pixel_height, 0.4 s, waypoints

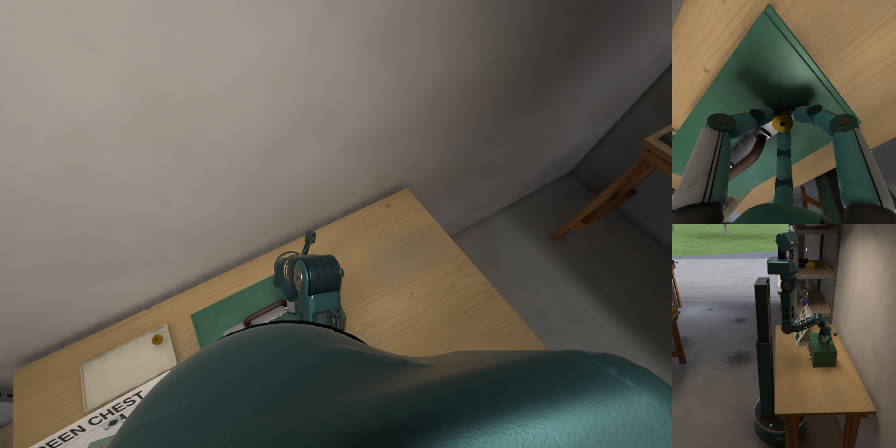R -79 700 251, 0 100 0, 70 0 -71, 26, tips 0 -22 152, 19 11 152, -17 10 153. Base. Head -26 57. Camera 876, 0 84 54, 100 0 0

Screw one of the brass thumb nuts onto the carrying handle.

R296290176500472500502t500499499i500500500m499500499
